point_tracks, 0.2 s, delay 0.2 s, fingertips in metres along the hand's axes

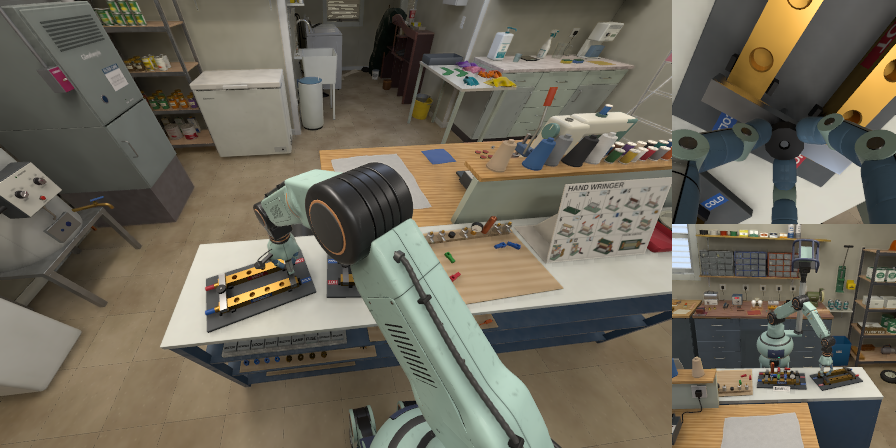R -161 139 753, 0 68 73, -42 -66 62, 22, tips 0 -18 146, 17 9 146, -16 10 145. Base. Head -6 47. Camera 715, 0 -68 -73
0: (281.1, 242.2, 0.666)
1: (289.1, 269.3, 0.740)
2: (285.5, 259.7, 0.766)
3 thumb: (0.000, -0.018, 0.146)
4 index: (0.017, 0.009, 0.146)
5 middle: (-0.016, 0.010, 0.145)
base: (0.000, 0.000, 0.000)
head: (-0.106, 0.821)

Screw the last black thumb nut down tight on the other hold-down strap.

0: (281.0, 242.1, 0.665)
1: (284.7, 267.3, 0.745)
2: (289.6, 261.3, 0.761)
3 thumb: (0.000, -0.002, 0.137)
4 index: (-0.005, -0.002, 0.132)
5 middle: (0.003, -0.003, 0.132)
head: (-0.108, 0.821)
